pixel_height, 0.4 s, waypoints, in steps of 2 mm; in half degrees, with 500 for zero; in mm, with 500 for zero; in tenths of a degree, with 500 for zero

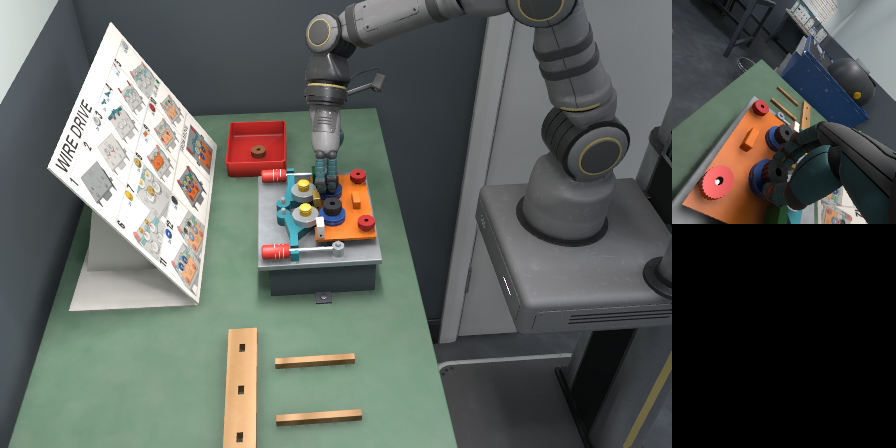R -11 645 850, 0 100 1, -16 0 -99, 22, tips 12 21 104, 20 56 105, 6 56 105. Base. Camera 1583, 0 66 76, 100 0 0

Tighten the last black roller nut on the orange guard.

R328178470500618499485t504521493i498491497m499491497 B500500500
